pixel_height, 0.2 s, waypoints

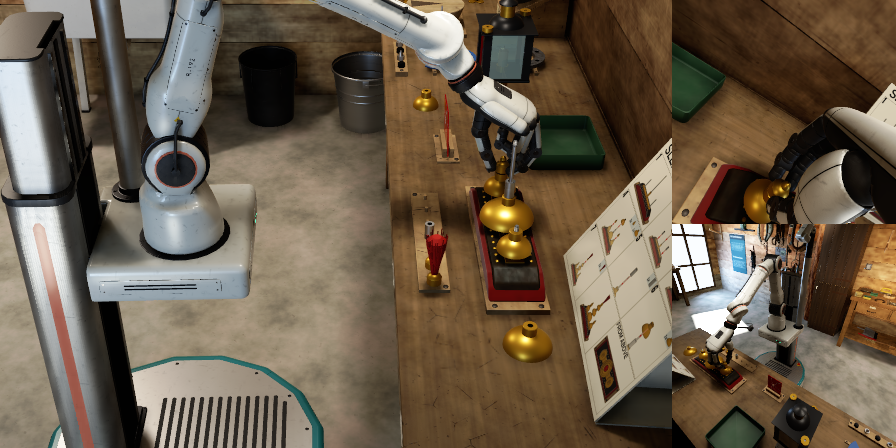R 309 914 1534, 0 100 2, 99 0 -13, 15, tips 20 48 176, 34 84 178, 8 84 177, -14 61 80, -31 59 72. Base. Camera 1040, -1 57 82, 100 1 0

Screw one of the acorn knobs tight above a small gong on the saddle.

R501161128499524501486t503517494i498491497m500493497r500500500l501500500 B500500500
